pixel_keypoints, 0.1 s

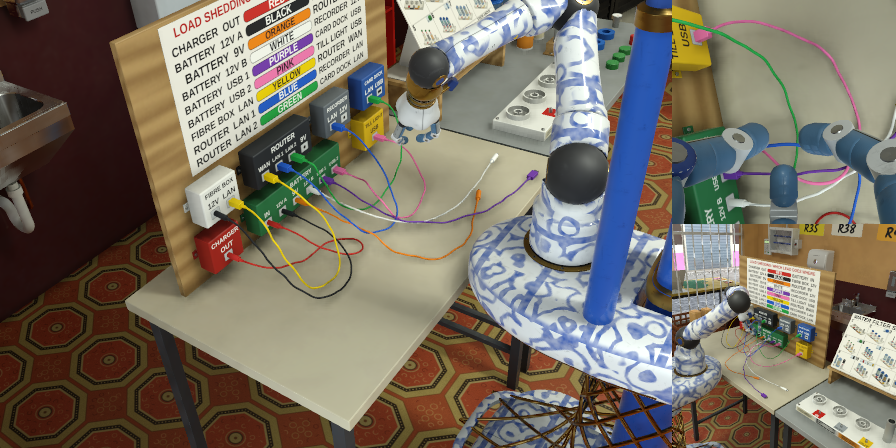R 165 -196 1518, -2 36 93, 15 92 -36, 22, tips 0 -19 147, 16 10 147, -17 9 147. Base. Camera 975, -8 -80 -60

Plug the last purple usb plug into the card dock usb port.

R600315522596348520598375516t500500500i500500500m500500500 B500500500
